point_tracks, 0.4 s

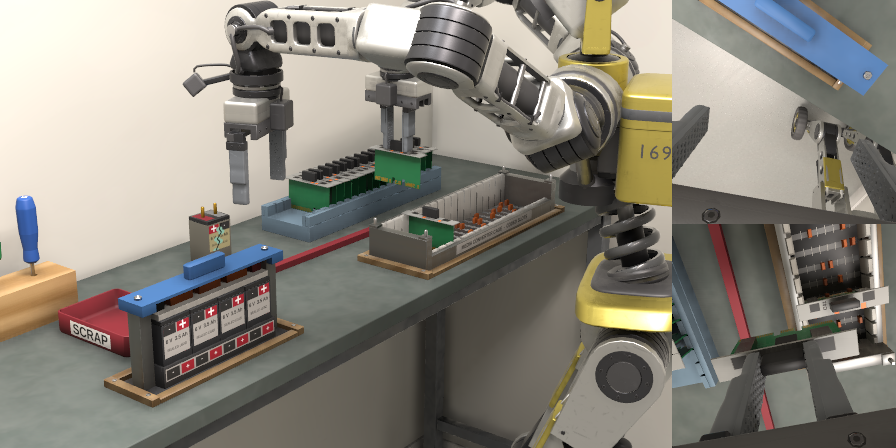R 110 -144 1990, 2 94 34, 78 20 -60, 31. L -102 -56 1501, 1 95 32, 35 -30 89, 110. Base. Camera 687, -1 -95 -32
0: (397.0, 75.4, 1.949)
1: (385.4, 139.7, 2.005)
2: (408.5, 144.2, 1.975)
10: (256.2, 93.4, 1.463)
11: (278.1, 169.0, 1.559)
12: (238.5, 195.1, 1.443)
base: (0.000, 0.000, 0.000)

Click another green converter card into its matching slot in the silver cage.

0: (435.2, 87.9, 1.929)
1: (430.5, 154.0, 1.976)
2: (439.9, 155.7, 1.964)
10: (256.2, 93.4, 1.463)
11: (278.1, 169.1, 1.559)
12: (238.5, 195.1, 1.443)
